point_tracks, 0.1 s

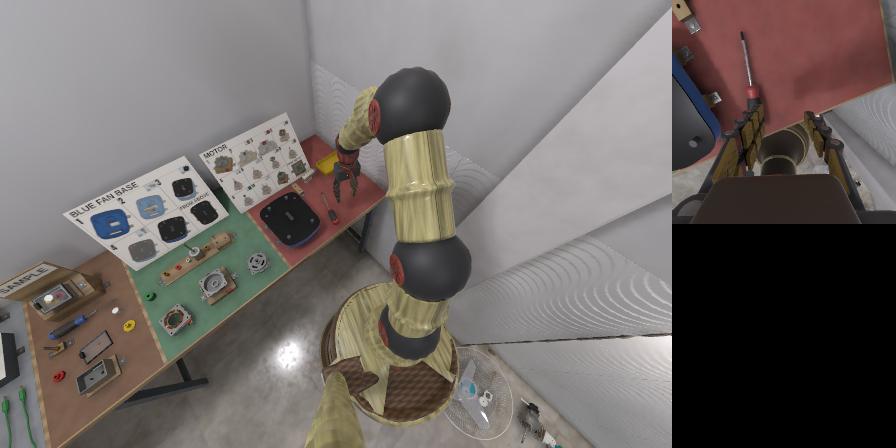R 41 -129 965, 0 49 87, 95 -28 16, 58. Camera 1705, 0 -50 -87
0: (345.6, 174.0, 0.860)
1: (335.9, 195.4, 0.959)
2: (353.0, 190.7, 0.971)

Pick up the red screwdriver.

0: (336.5, 185.4, 0.875)
1: (329.0, 204.8, 0.975)
2: (343.2, 201.0, 0.985)
